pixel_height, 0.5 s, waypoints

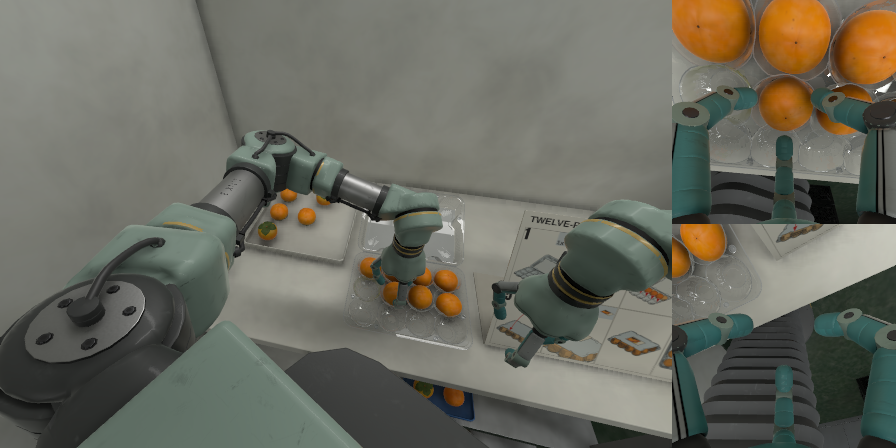R 301 464 190, 0 100 0, 37 0 -93, 59, tips 0 -38 139, 33 19 139, -32 19 139. L 138 577 350, 0 100 0, 90 0 45, 55, tips 0 35 146, 31 -17 147, -31 -17 147. Base. Head 39 46. Camera 624, 0 72 69, 100 0 0

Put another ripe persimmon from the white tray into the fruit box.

R517335160500500500501t500500500i500500500m500500500 L388256130500500500511t500505500i505497500m496497500 B500500499 E500500
